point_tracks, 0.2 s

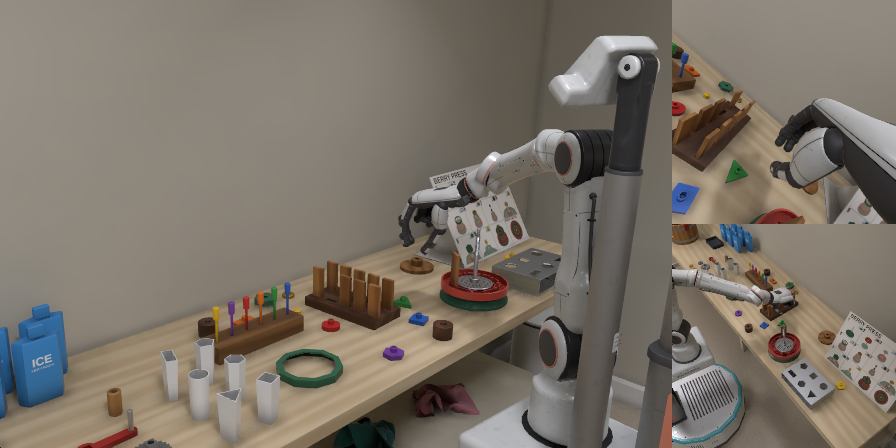R 215 51 1800, -21 87 44, -78 -42 46, 29, tips 21 42 177, 33 92 178, 9 92 178, -14 57 94, -30 56 84. Base. Camera 734, 2 -96 -29
0: (428.9, 201.9, 1.747)
1: (424.3, 246.3, 1.789)
2: (408.9, 238.2, 1.811)
3: (0.021, 0.042, 0.177)
4: (0.033, 0.092, 0.178)
5: (0.009, 0.092, 0.178)
6: (-0.014, 0.057, 0.094)
7: (-0.030, 0.056, 0.084)
base: (0.000, 0.000, 0.000)

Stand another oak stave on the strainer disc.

0: (423.0, 203.1, 1.745)
1: (416.2, 247.6, 1.785)
2: (402.8, 238.5, 1.812)
5: (0.009, 0.091, 0.178)
6: (-0.014, 0.057, 0.093)
